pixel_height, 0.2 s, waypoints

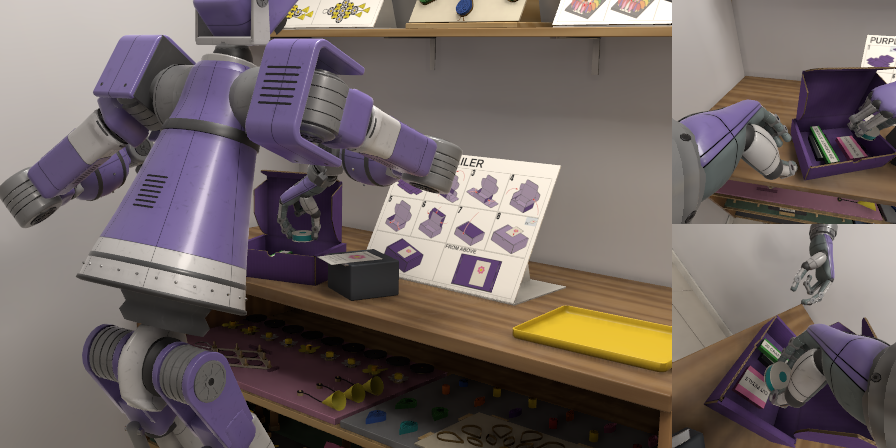R -76 421 2031, 11 97 22, -89 0 45, 41, tips 15 16 124, 24 72 125, 6 72 125, -11 43 56. L -283 391 2082, 54 82 -21, -36 0 -93, 31, tips 15 -24 125, 24 -70 126, 6 -70 125, -10 -40 66. Base. Camera 524, 0 19 98, 100 0 0

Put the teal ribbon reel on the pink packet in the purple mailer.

R300231102500500500485t501519497i499490498m500491497r500500500 L209214132t500500500i500499500r500500500
